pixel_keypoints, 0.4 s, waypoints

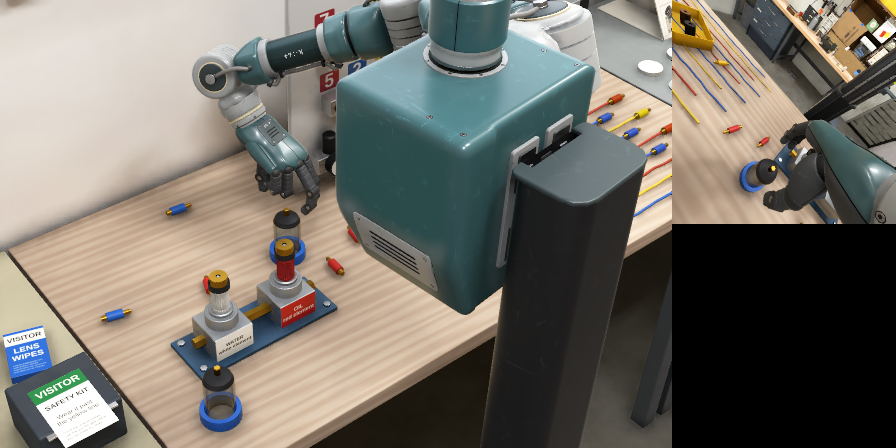R -79 -47 1659, 0 78 63, 82 36 -45, 73, tips 15 2 125, 24 91 125, 6 91 126, -10 40 66, -21 39 59. Base. Camera 1136, 1 -78 -63

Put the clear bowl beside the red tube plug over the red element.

R447362501427441501473471501t500500499i499500500m500501500r500500499l500500500 B500500500
